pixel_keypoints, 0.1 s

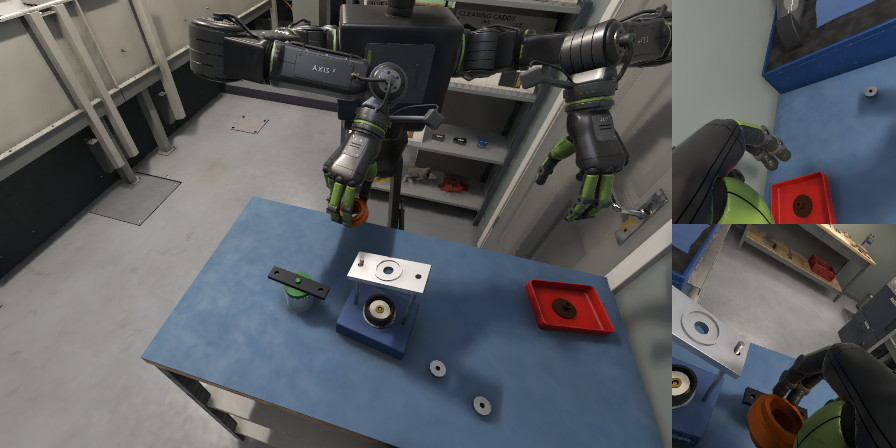R 32 -24 599, -3 79 61, -56 49 -66, 45, tips 15 16 124, 24 76 126, 6 76 125, -10 42 56, -22 42 51. L 382 -49 552, -2 67 74, -20 -73 65, 74, tips 15 -2 124, 24 -91 126, 7 -91 126, -10 -40 66, -21 -39 59. Base. Camera 639, 2 -67 -74

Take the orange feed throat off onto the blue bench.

R517411574516485551504503566t500507500i499495499m500496499r500500501l500500500 L764365500702429503739487497t500500500i500500500m500499500r500500500l500500500 B500500500
